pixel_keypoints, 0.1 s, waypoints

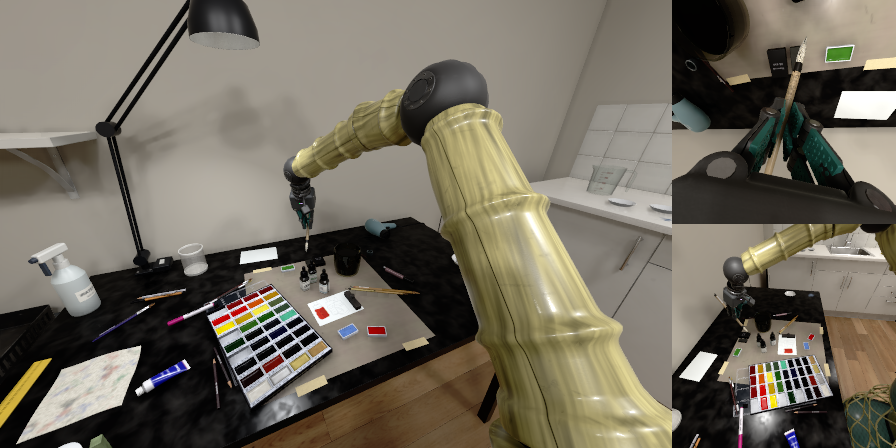R -108 -9 915, 5 68 73, -100 0 7, 10. Base. Camera 561, 0 -91 -42

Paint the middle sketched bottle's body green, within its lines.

R444479535451513531446514527 B500500500
